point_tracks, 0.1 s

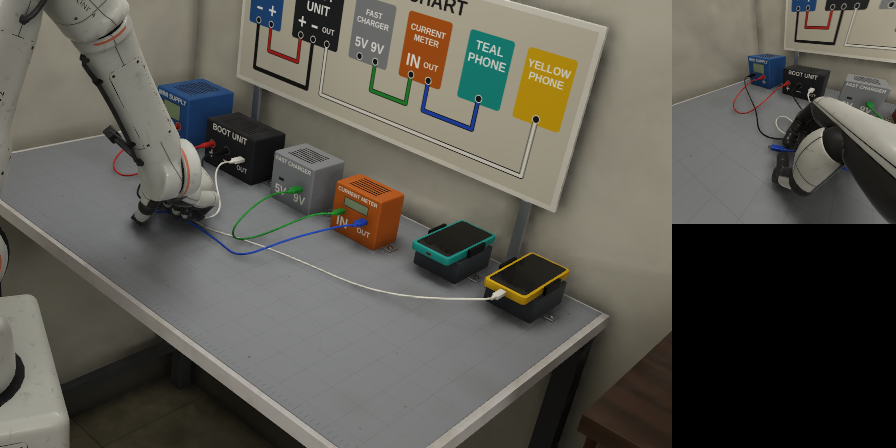R -338 -22 1471, -53 53 66, 48 -45 75, 4, tips 24 48 155, 25 85 157, 9 62 106, -14 57 94, -31 55 85. Base. Camera 674, 14 -89 -44
0: (177.8, 173.9, 1.392)
1: (147.3, 213.8, 1.462)
2: (155.9, 208.0, 1.480)
3: (0.024, 0.048, 0.155)
4: (0.025, 0.085, 0.157)
5: (0.009, 0.062, 0.106)
6: (-0.014, 0.057, 0.094)
7: (-0.031, 0.055, 0.085)
base: (0.000, 0.000, 0.000)

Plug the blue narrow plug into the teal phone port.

0: (179.2, 172.7, 1.394)
1: (148.0, 214.1, 1.461)
2: (156.4, 208.7, 1.479)
7: (-0.030, 0.055, 0.085)
